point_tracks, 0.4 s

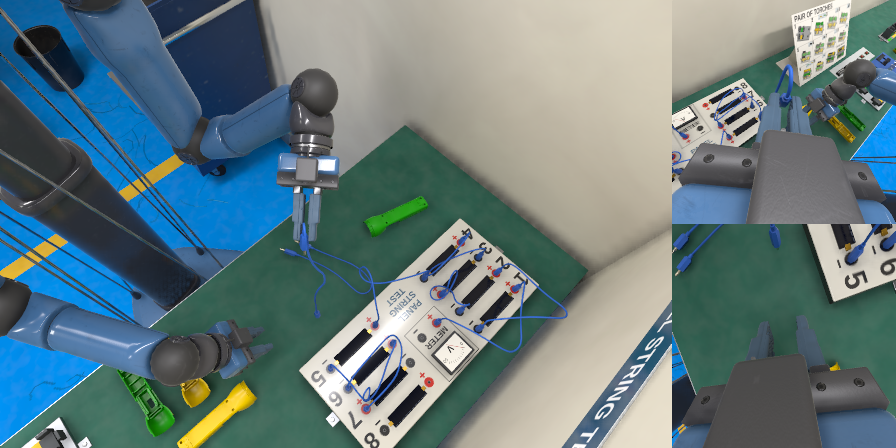R -159 246 878, 46 10 88, 53 76 -37, 30. L -49 15 667, -7 100 1, -100 -7 3, 12. Base. Camera 1011, -1 -44 -90
0: (219.2, 349.5, 0.772)
1: (254.1, 330.0, 0.887)
2: (265.1, 350.4, 0.868)
10: (309.3, 157.1, 0.665)
11: (294.2, 231.5, 0.667)
12: (314.4, 232.9, 0.666)
base: (0.000, 0.000, 0.000)

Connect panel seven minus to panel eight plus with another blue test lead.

0: (233.9, 332.1, 0.812)
1: (266.3, 317.0, 0.926)
2: (276.1, 336.9, 0.907)
10: (310.6, 167.6, 0.692)
11: (299.8, 239.3, 0.694)
12: (312.0, 240.2, 0.693)
